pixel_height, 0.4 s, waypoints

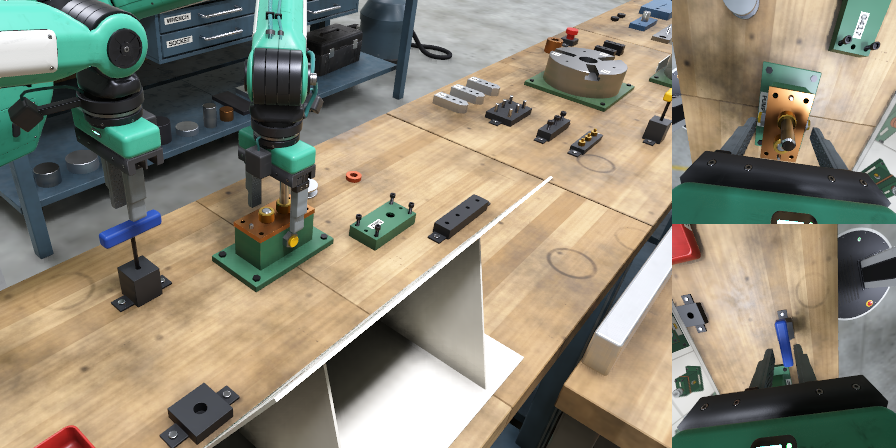R -231 426 611, 0 100 -1, -75 0 66, 28. L -54 500 724, 0 100 -1, 75 -1 -66, 80. Camera 580, 4 58 81, 100 -7 0

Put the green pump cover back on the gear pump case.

R127202155 L279171145
